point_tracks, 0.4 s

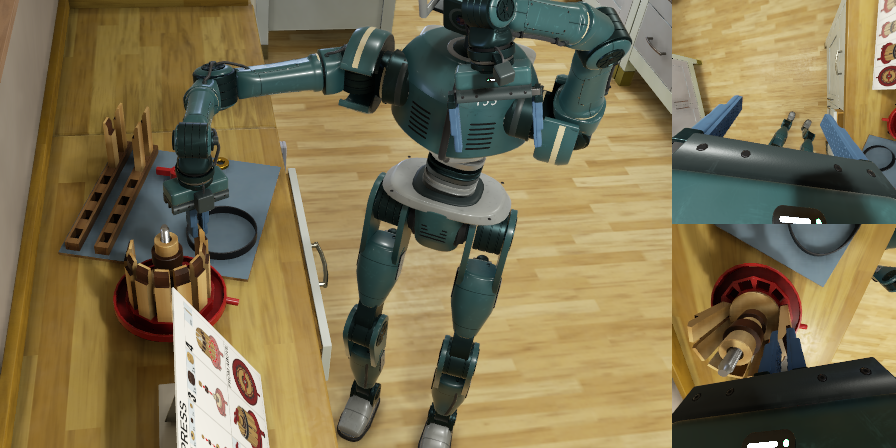R -263 8 1610, -7 74 67, 85 -31 43, 9. L 252 -130 1315, 15 89 44, -97 5 23, 110. Base. Camera 2239, 7 -74 -67
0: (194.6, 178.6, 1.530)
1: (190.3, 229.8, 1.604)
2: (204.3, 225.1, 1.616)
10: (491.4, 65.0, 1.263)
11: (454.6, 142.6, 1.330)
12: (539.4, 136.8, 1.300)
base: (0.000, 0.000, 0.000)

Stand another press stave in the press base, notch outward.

0: (195.3, 188.9, 1.546)
1: (193.2, 238.4, 1.622)
2: (202.8, 235.1, 1.631)
10: (491.5, 65.1, 1.263)
11: (454.7, 142.7, 1.330)
12: (539.5, 136.9, 1.300)
